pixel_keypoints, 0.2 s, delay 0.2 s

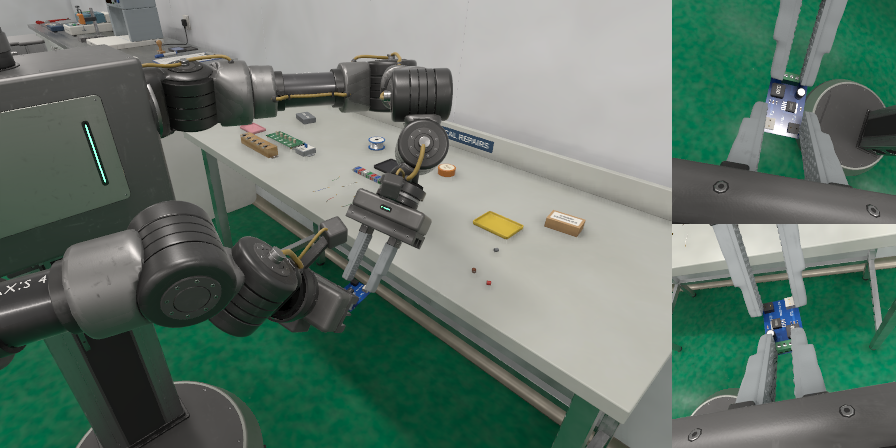R 6 101 598, 44 20 88, 79 38 -48, 14. L 37 79 632, -41 91 2, -80 -37 48, 29. Camera 538, -2 -84 -54

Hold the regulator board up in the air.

R459599500498601494509611506 L558468499507565505542594494
